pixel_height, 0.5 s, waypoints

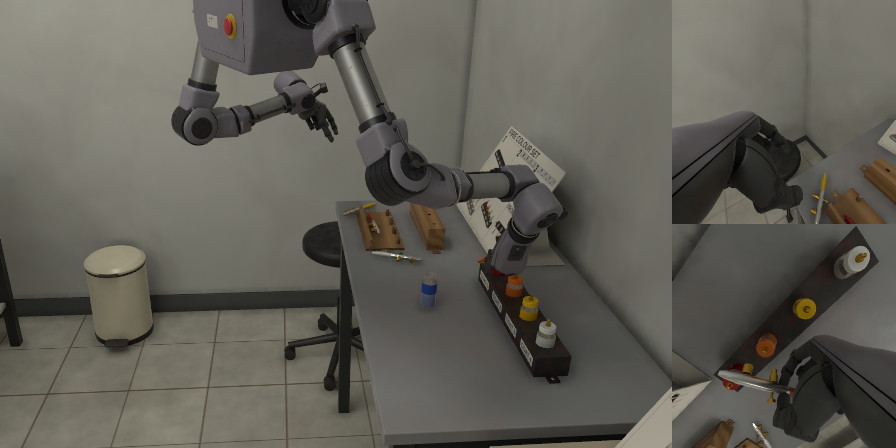R 377 677 1324, -22 39 89, 1 92 -40, 1, tips 15 34 108, 22 54 110, 5 45 63, -12 43 56, -28 40 51. L -6 573 1890, 47 88 -5, -11 0 -99, 28, tips 15 -17 125, 23 -76 126, 5 -43 74, -11 -40 66, -27 -38 59. Base. Camera 826, 1 42 91, 100 -1 0

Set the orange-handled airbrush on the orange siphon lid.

R495252151527518523499t502508497i499492495m500500500r500500500l500500500 L331134253500500500499t500500500i500500500m500500499r500500500l500500500 B500500500
